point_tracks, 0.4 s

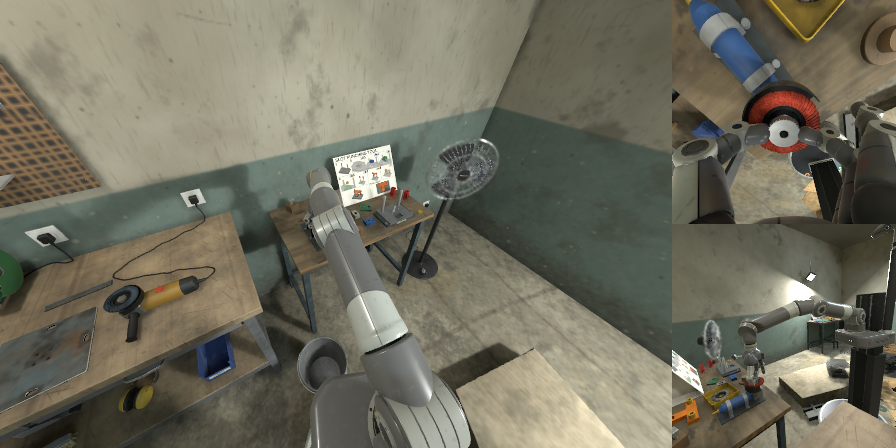R -69 24 1093, 0 74 68, 98 14 -16, 33, tips 0 -29 157, 30 95 176, 0 27 160, -30 95 177. Base. Head -8 43. Camera 875, 0 -74 -68
0: (319.8, 208.6, 1.012)
1: (315.7, 227.0, 1.097)
2: (326.2, 228.6, 1.089)
3: (0.000, -0.029, 0.157)
4: (0.030, 0.095, 0.176)
5: (0.000, 0.027, 0.160)
6: (-0.030, 0.095, 0.177)
base: (0.000, 0.000, 0.000)
head: (-0.148, 0.742)

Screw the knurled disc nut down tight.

0: (319.9, 208.6, 1.012)
1: (319.1, 225.5, 1.105)
2: (322.7, 230.2, 1.081)
3: (0.000, -0.026, 0.156)
5: (0.000, 0.021, 0.157)
6: (-0.030, 0.094, 0.177)
head: (-0.146, 0.742)
